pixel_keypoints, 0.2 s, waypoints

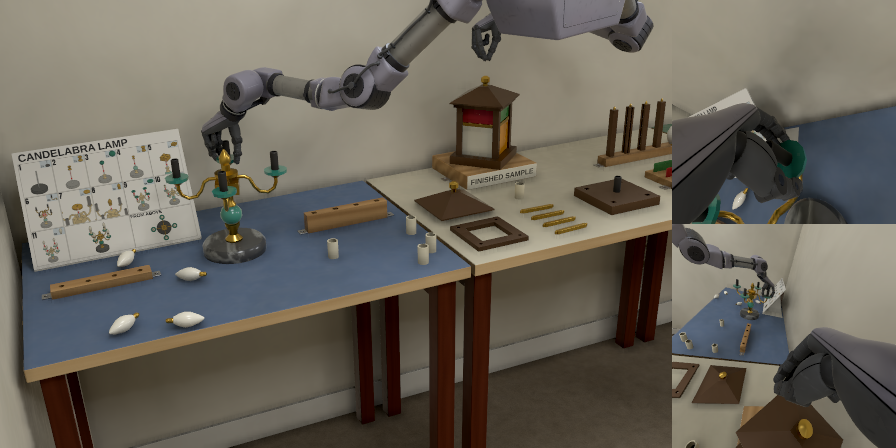R 426 -476 2180, 0 100 8, -100 0 1, 0, tips 15 41 124, 21 52 125, 5 49 125, -12 41 60, -27 39 55. L -281 -174 1989, 7 91 40, 77 21 -60, 51, tips 15 -14 124, 23 -80 125, 5 -79 125, -12 -43 55, -28 -40 51. Base. Camera 831, -5 -92 -40

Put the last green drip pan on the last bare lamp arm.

R649184500t501504499i500498499m500500499r500500500l500500500 L385331500402402499381395501t500501500i500499500m500499500r500500500l500500500 B500500500
